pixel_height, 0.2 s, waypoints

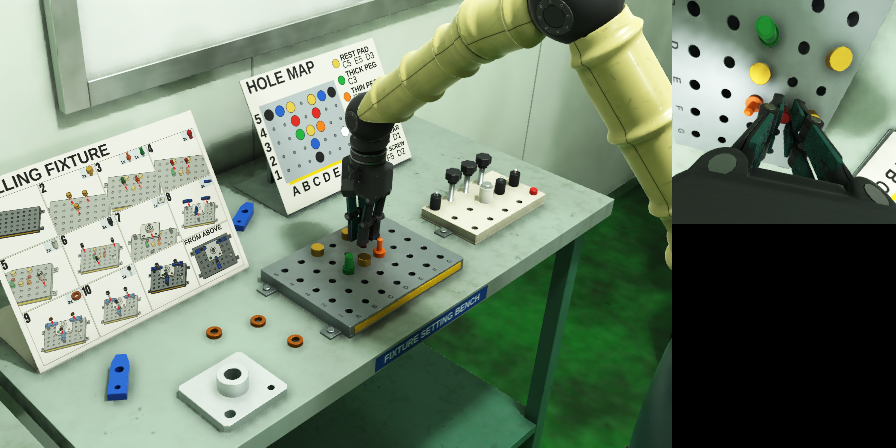R 77 855 1360, 0 100 0, -71 0 70, 12. Camera 913, 2 53 85, 100 -3 0

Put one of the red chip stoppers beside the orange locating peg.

R363232054500500500488
